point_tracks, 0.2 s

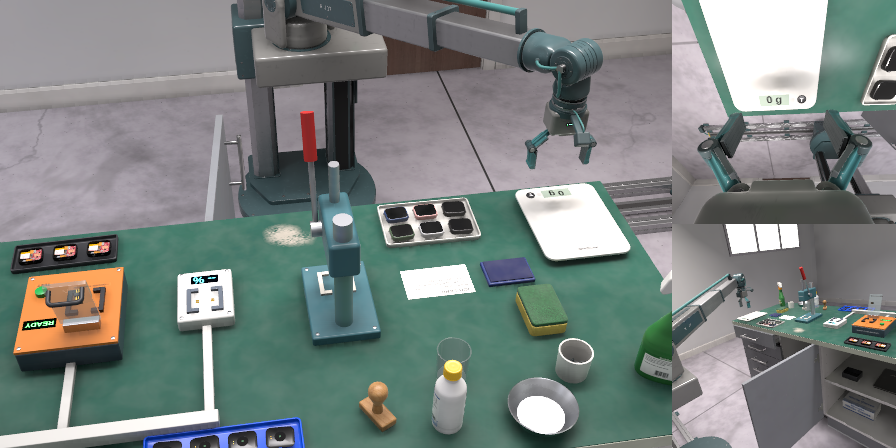R 439 -120 1643, 2 77 64, -99 10 -9, 96. Base. Camera 1832, -2 -77 -64
0: (565.8, 111.2, 1.565)
1: (584.1, 160.1, 1.648)
2: (527.7, 165.3, 1.637)
base: (0.000, 0.000, 0.000)

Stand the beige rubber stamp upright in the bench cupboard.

0: (561.9, 113.1, 1.559)
1: (581.2, 163.2, 1.638)
2: (524.2, 168.2, 1.629)
